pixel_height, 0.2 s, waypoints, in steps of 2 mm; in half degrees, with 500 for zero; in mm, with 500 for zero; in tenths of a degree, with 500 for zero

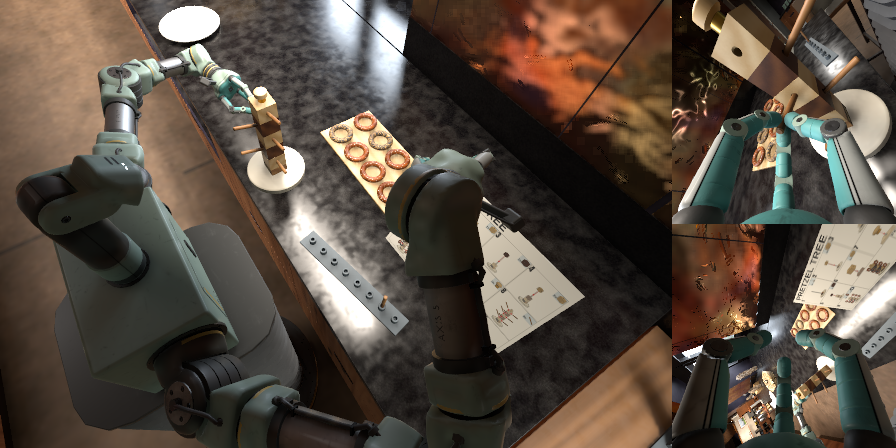R 187 460 352, 37 64 67, -74 64 -20, 33, tips 0 -25 146, 21 12 147, -21 13 147. L -244 788 850, 74 20 -64, -66 32 -67, 5, tips 0 9 145, 9 -6 146, -10 -6 145. Base. Camera 1888, 1 87 50, 100 -1 0

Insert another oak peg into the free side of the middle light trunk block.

R453174714500500500499t500500499i500500500m499500499 L252108549500500500495t499492496i486506492m512505493 B500500500
